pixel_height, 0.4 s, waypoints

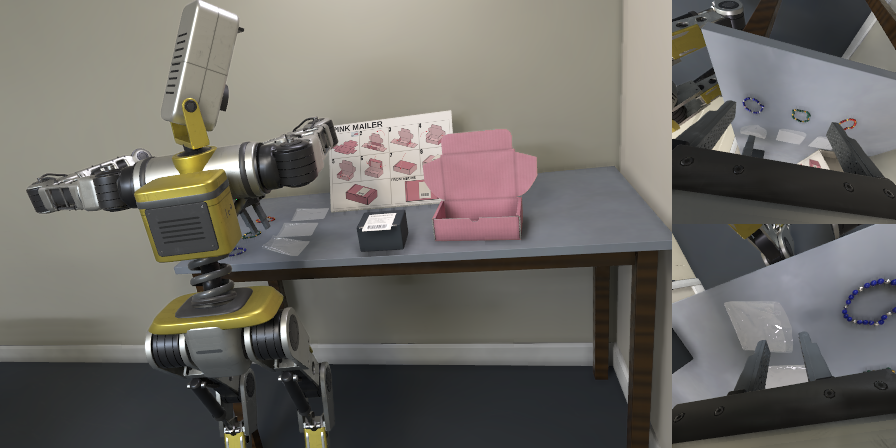R -315 497 1412, 30 95 -10, -90 31 29, 36. L -557 445 1530, 51 85 -12, 24 0 97, 110. Base. Camera 571, -6 35 94, 98 17 0

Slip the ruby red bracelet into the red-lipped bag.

R267231048499511496501 L186211125499499500500
